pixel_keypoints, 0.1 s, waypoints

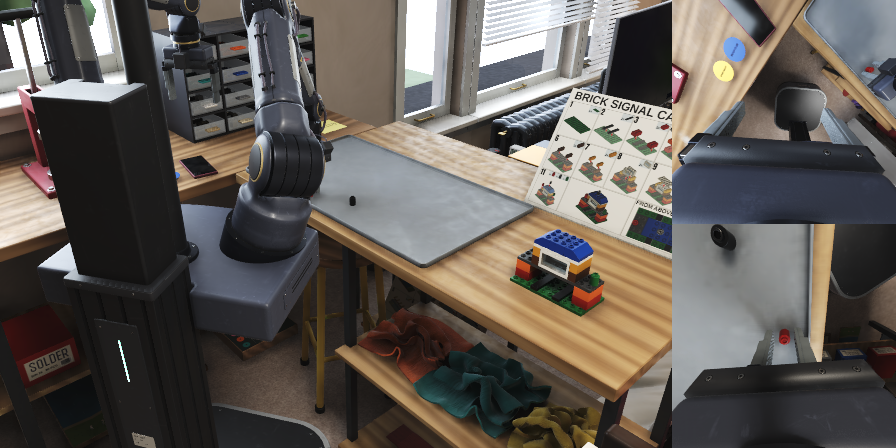R -67 -88 1579, 3 88 48, -77 33 -55, 28. L -350 -315 1497, 3 88 48, 96 12 -27, 110. Base. Camera 700, -3 -88 -48

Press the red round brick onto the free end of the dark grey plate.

R471384500477447495470450505 L351234500382311500335306500 B500500500
